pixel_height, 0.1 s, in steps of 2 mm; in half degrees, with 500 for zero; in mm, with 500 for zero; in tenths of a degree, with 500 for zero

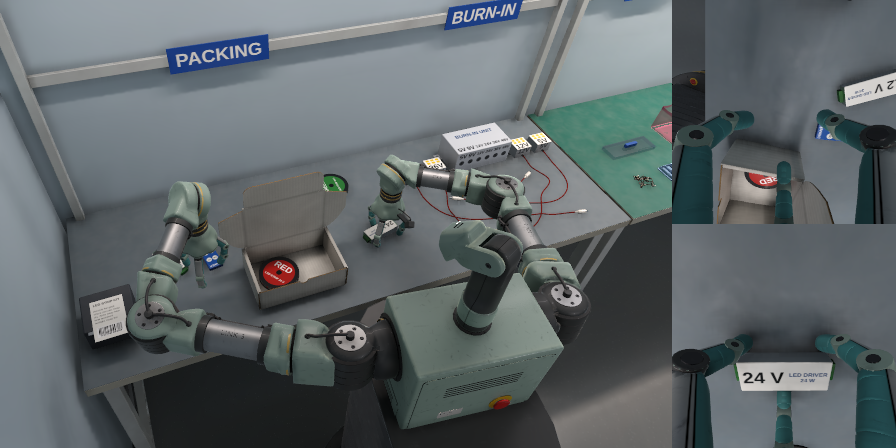R 206 1190 1062, 0 100 0, -99 0 -10, 77, tips 0 -47 147, 40 23 146, -40 23 146. L -268 1082 825, 0 100 0, -92 0 39, 76, tips 0 48 147, 39 -22 146, -39 -23 146. Base. Camera 2006, 4 74 67, 100 -5 0

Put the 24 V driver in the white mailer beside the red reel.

R383231408500500500501t500500500i500500500m500500500 L179257461500504501492t500498500i501499500m499499500 B500500500
